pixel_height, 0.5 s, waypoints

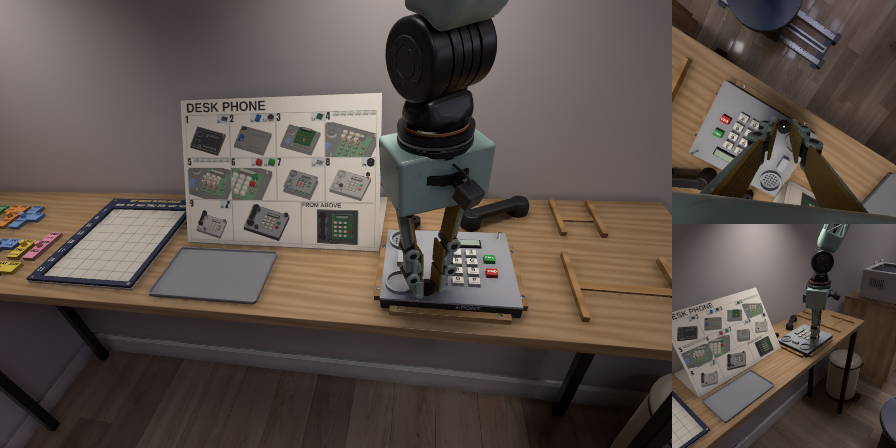R 97 456 432, 0 100 0, -97 0 -23, 24. Camera 520, -6 61 79, 99 11 0

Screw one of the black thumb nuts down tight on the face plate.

R426277064500535500489
